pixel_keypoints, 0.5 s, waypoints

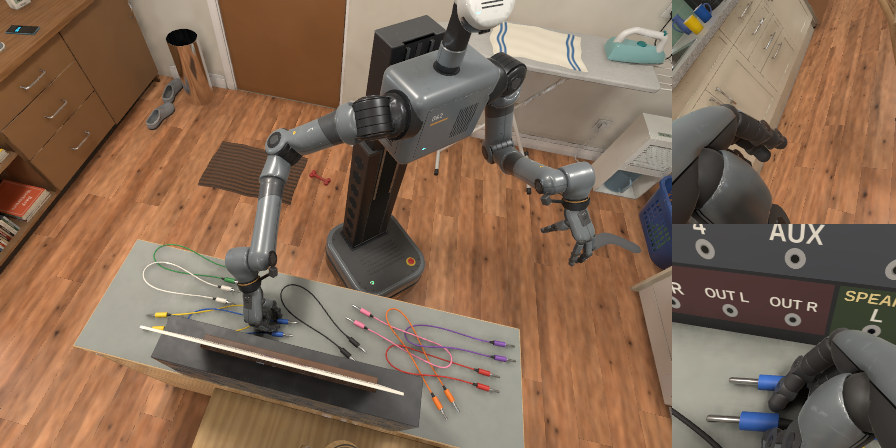R -177 285 1064, 51 49 71, -32 87 -37, 5, tips 17 31 123, 25 61 124, 6 44 75, -13 40 66. L 665 62 1070, -5 52 85, -50 -75 43, 96, tips 17 13 122, 29 -106 123, 6 -107 125, -18 -107 121. Base. Camera 1076, 5 -52 -85

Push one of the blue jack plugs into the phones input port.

R412622504441638502439646506t500505500i500495500m500500500r500500500 L747498500 B500500500
